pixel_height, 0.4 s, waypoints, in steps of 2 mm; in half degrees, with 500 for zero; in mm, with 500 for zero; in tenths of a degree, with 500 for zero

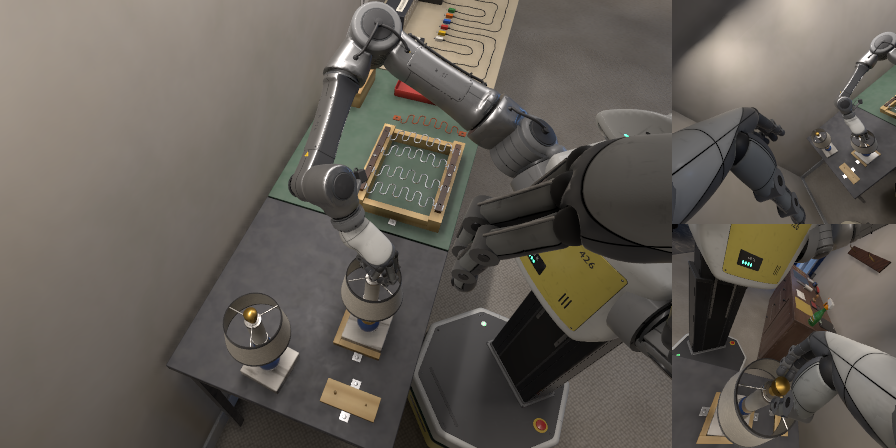R 71 825 464, -2 100 1, 76 3 -65, 33, tips 14 25 134, 26 75 135, 7 75 135, -11 45 63. L 147 250 129, 0 100 -1, 89 0 -46, 104, tips 9 10 133, 25 -112 135, 6 -113 135, -11 -113 131. Base. Camera 1915, -1 82 58, 100 1 0

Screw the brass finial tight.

R374268545501403500502t500499500i500500500m500501500r500498507 L580284833500500500500 B500500500
